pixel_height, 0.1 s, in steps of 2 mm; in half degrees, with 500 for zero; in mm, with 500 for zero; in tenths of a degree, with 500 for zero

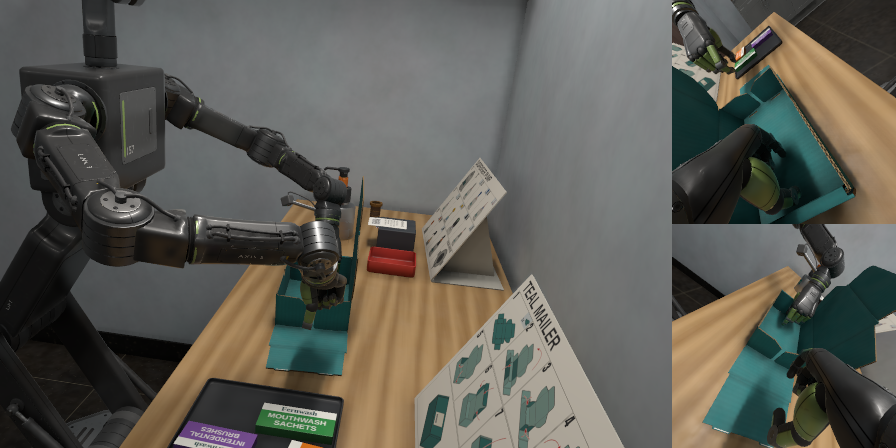R -2 510 920, 0 100 3, 16 -3 99, 29, tips 16 17 107, 16 77 108, 6 44 74, -10 40 66, -21 39 60. L -2 567 1208, -1 99 15, 1 -15 99, 29, tips 15 -17 124, 15 -78 126, 6 -43 74, -10 -41 66, -22 -40 59. Base. Camera 1394, 3 32 95, 100 -8 0

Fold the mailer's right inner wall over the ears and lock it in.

R304340425522498497501t500500500i500500500m500500500r500499500l501500500 L312287413485504500501t500501501i499499500m500500500r500500500l500500499 B500500500
